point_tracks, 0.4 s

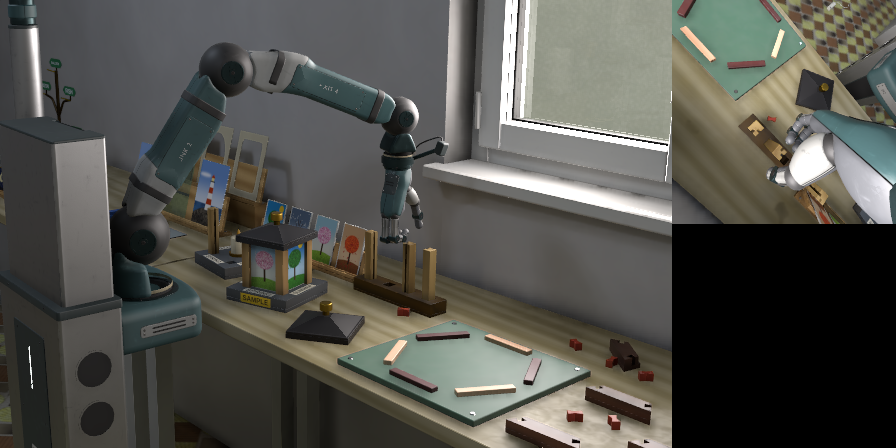R 155 12 2052, 42 66 62, -57 73 -39, 28, tips 15 28 125, 23 70 97, 5 72 103. Base. Camera 710, 1 -96 -26
0: (389.0, 188.5, 1.978)
1: (418.2, 220.4, 2.062)
2: (405.4, 237.7, 2.043)
3: (0.015, 0.028, 0.125)
4: (0.023, 0.070, 0.097)
5: (0.005, 0.072, 0.103)
base: (0.000, 0.000, 0.000)

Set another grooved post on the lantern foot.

0: (389.4, 208.2, 1.991)
1: (418.2, 239.3, 2.075)
2: (405.7, 256.4, 2.056)
4: (0.023, 0.071, 0.097)
5: (0.005, 0.073, 0.103)
base: (0.000, 0.000, 0.001)
